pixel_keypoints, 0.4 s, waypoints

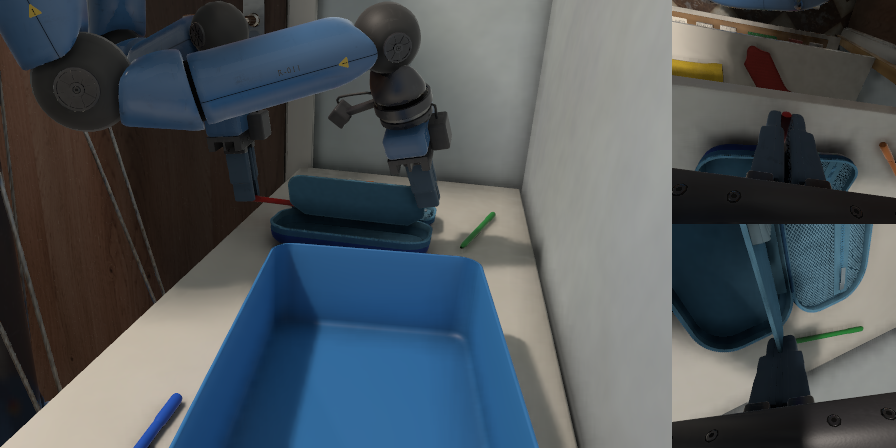R 121 -38 782, 29 75 59, 22 -66 72, 2. L -131 -49 863, 10 92 38, 23 -39 89, 8. Base. Camera 317, 4 -93 -36

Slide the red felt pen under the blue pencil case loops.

R570342501589463502591451498 L406329497421446493416453501 B500500500
